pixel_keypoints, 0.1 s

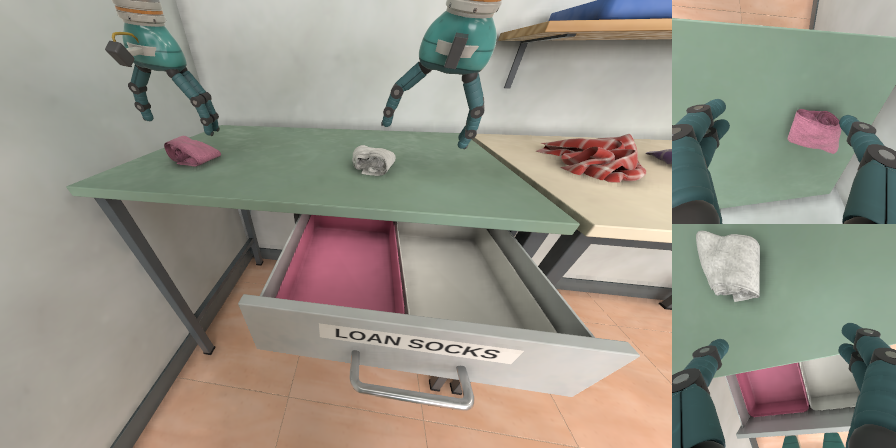R 155 -168 387, -4 60 80, 93 31 -19, 116, tips 0 -67 145, 12 66 147, -12 66 147. L -317 -211 452, -13 70 70, -98 -19 1, 116, tips 0 67 145, 12 -66 146, -12 -66 147. Base. Head 9 36. Camera 359, 0 -81 -58

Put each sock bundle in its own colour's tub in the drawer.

R621225504551342502627368504t500500500i500500500m500499500 L318232503313335502375352502t500500500i500500500m500500500 B543530501
